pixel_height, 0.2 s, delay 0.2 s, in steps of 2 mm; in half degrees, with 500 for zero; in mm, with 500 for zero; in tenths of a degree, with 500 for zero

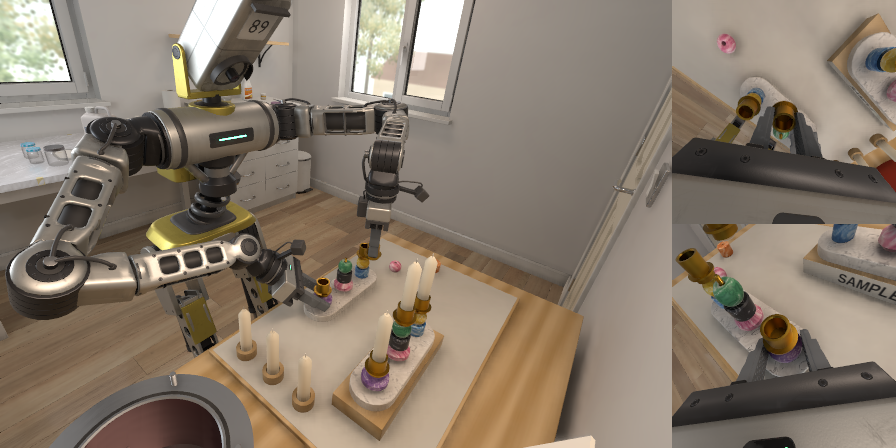R 5 503 594, 78 61 14, 17 0 -98, 45. L 115 400 651, 1 100 0, -17 0 -99, 28. Base. Camera 1372, 4 47 88, 100 -7 0

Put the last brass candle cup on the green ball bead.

R320297434500500500490 L344238493500521501472 B500500500
